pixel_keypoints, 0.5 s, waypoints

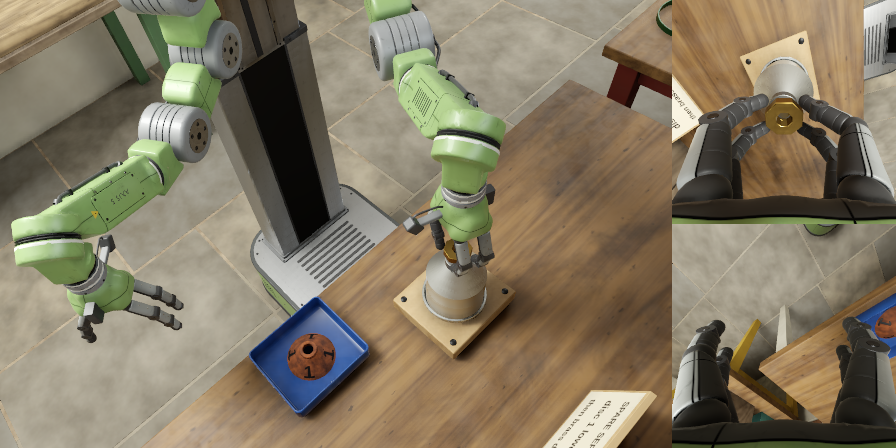R -342 163 910, 14 56 81, 99 -16 -6, 126, tips 18 -74 147, 18 74 147, -18 74 147, -18 -74 147. L 196 42 864, 13 57 81, -36 -73 58, 33, tips 19 23 147, 18 -25 147, -18 -24 147, -18 24 147. Base. Camera 943, -14 -57 -81

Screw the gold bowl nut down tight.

R263593500i500500500m500500500r500500500 L625471499620522494621552505t500490498i500512497m500511497r500489497 B500500500
